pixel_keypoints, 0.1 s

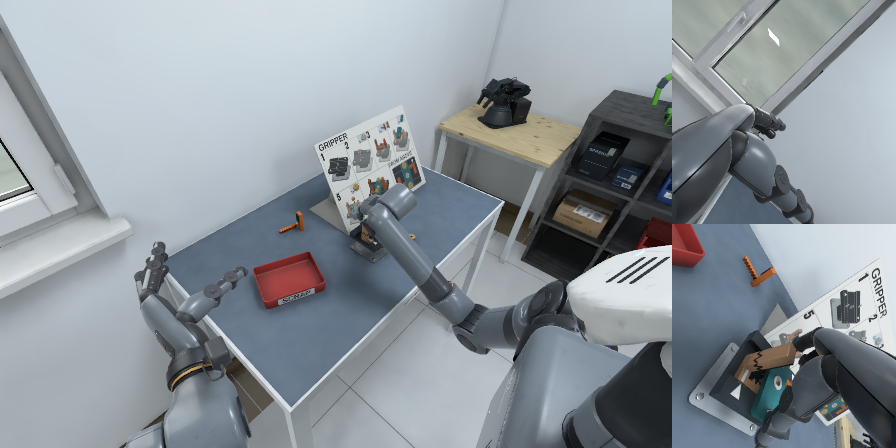R 119 2 1066, 28 51 82, -65 -53 55, 71, tips 16 -13 122, 29 105 124, 6 44 74, -13 40 67. L -195 58 514, 17 -64 75, 97 22 -4, 96, tips 17 13 122, 29 -106 123, 6 -107 125, -18 -107 121. Camera 1582, 0 -76 -65

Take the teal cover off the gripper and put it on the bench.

R531466500550510503530489497t500508502i499491501m500500500r500500500
